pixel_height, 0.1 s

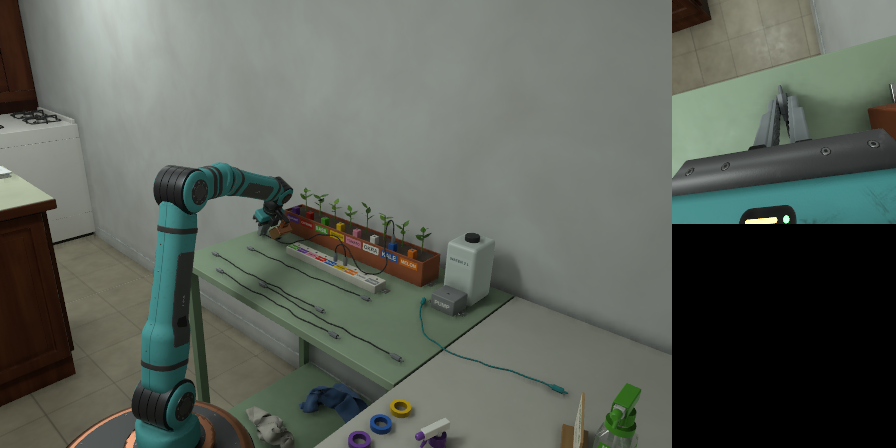R -278 800 1907, -35 87 35, 72 0 70, 12. Base. Camera 816, 0 37 93, 100 -1 0

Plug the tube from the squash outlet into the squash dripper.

R262228026499498499488 B500500500
